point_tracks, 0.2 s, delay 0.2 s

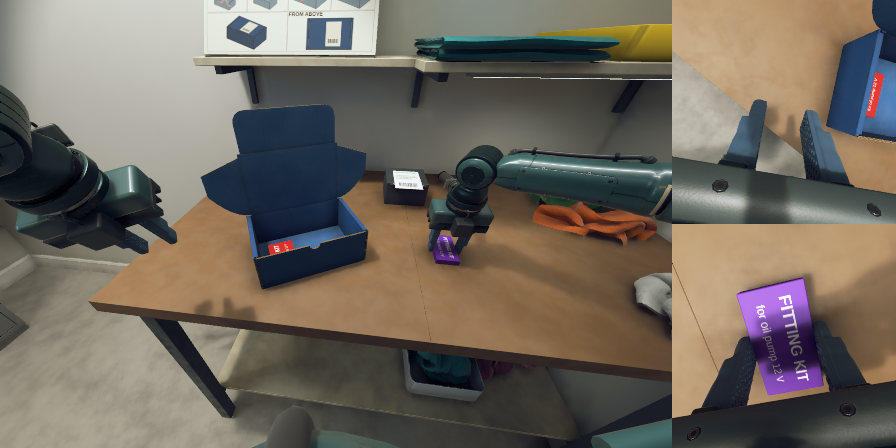R 252 52 563, 2 72 70, 99 8 -12, 49. L -268 24 358, -1 45 89, 92 -35 18, 30. Base. Head -9 36. Camera 392, 0 -81 -59
0: (461.2, 205.8, 0.480)
1: (428.3, 244.0, 0.568)
2: (459.3, 246.8, 0.559)
10: (76.6, 193.4, 0.251)
11: (171.2, 233.0, 0.363)
12: (135.2, 245.3, 0.354)
base: (0.000, 0.000, 0.000)
head: (-0.150, 0.633)

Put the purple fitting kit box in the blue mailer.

0: (445.2, 185.9, 0.458)
1: (413.2, 229.3, 0.544)
2: (443.3, 231.0, 0.540)
